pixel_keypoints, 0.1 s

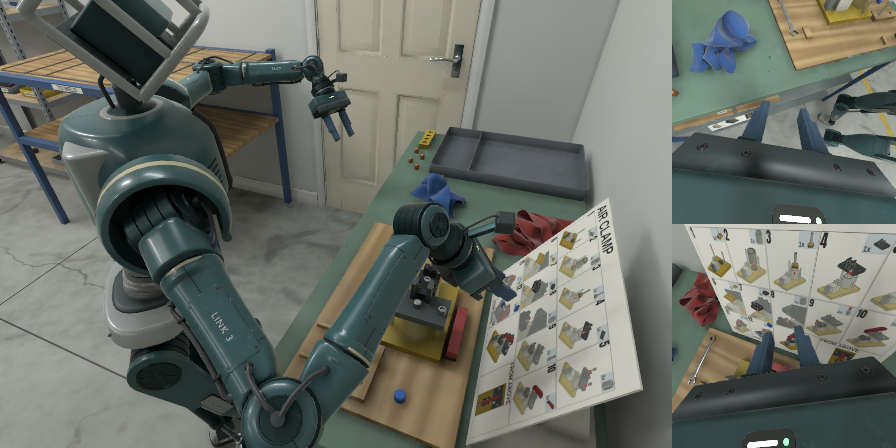R 272 100 664, 74 47 48, 11 62 -78, 29. L 21 -261 1179, 42 91 1, -81 37 -46, 40. Base. Camera 1542, -3 -80 -60

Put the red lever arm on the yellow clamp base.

R630535523667581508674614508 L489309500498369500514361500 B500500500
